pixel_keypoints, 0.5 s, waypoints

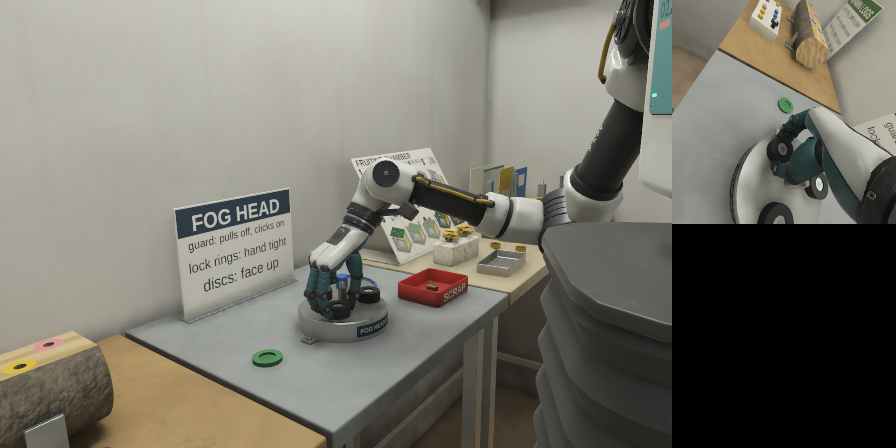R 4 142 854, 3 98 22, -84 14 -52, 34, tips 15 23 124, 24 72 125, 6 71 125, -10 41 61, -21 40 55. Camera 1234, -3 -98 -21

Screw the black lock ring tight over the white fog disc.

R499520500512621483490621517t504531490i498484496m499485495r500501497l500501497
